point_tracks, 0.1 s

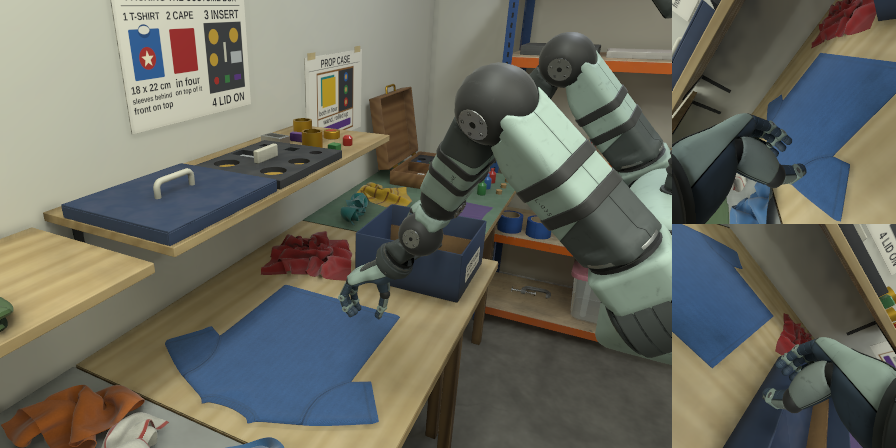R 202 30 1212, 1 92 38, -88 -18 45, 30, tips 12 18 104, 18 61 105, 3 61 105, -10 61 102. L 57 157 948, 1 92 39, 88 18 -45, 30, tips 13 -18 105, 18 -61 105, 4 -61 105, -10 -61 102. Base. Camera 693, 0 -92 -39
0: (424.4, 187.2, 1.166)
1: (431.8, 238.1, 1.201)
2: (411.3, 234.0, 1.223)
3: (0.012, 0.018, 0.104)
4: (0.018, 0.061, 0.105)
5: (0.003, 0.061, 0.105)
6: (-0.010, 0.061, 0.102)
10: (367.6, 249.4, 0.901)
11: (379.0, 312.2, 0.936)
12: (354.2, 305.3, 0.959)
13: (0.013, -0.018, 0.105)
14: (0.018, -0.061, 0.105)
15: (0.004, -0.061, 0.105)
16: (-0.010, -0.061, 0.102)
base: (0.000, 0.000, 0.000)

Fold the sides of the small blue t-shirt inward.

0: (415.1, 204.2, 1.168)
1: (422.5, 254.5, 1.203)
2: (402.3, 250.0, 1.225)
4: (0.018, 0.060, 0.105)
5: (0.003, 0.062, 0.105)
10: (365.4, 269.9, 0.901)
11: (376.7, 332.0, 0.936)
12: (352.2, 324.6, 0.958)
13: (0.013, -0.018, 0.104)
